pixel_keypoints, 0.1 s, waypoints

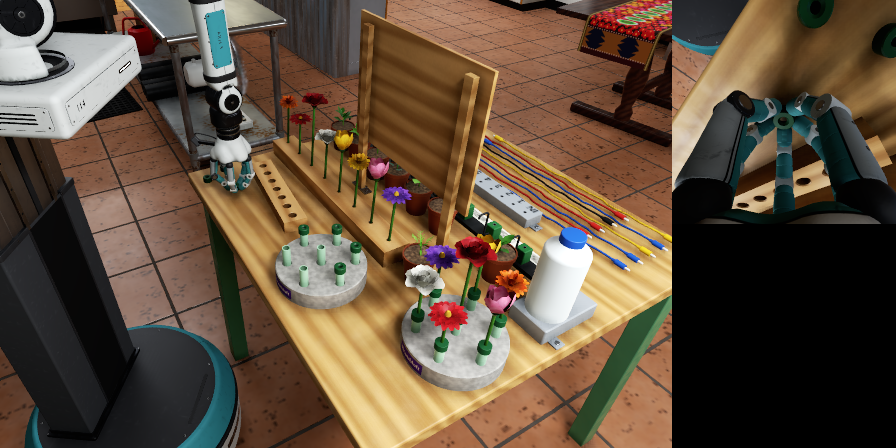R -275 -108 1370, -1 79 61, 93 -21 29, 18, tips 0 -18 146, 17 -5 147, 10 14 146, -9 14 146, -16 -5 147. Base. Camera 1578, 1 -79 -61

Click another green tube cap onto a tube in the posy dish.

R394375493395435494403433491t500508496i486504492m492489492r507489493l514505492 B501500500
